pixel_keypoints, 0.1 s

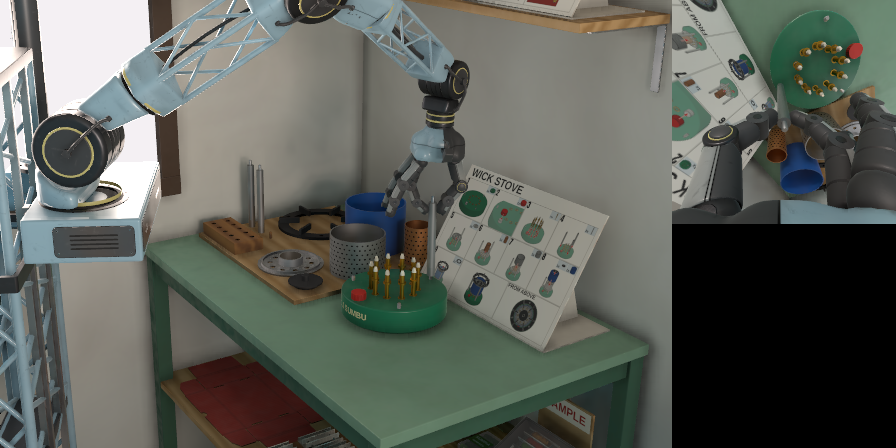R 208 -42 2115, -5 94 34, -100 -2 -9, 12, tips 0 -20 175, 30 94 176, 0 16 177, -30 95 176. Base. Camera 1717, 1 -94 -34

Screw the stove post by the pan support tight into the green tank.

R600393501599473500591473501t500510496i500500500m500485493r500500500 B500500500
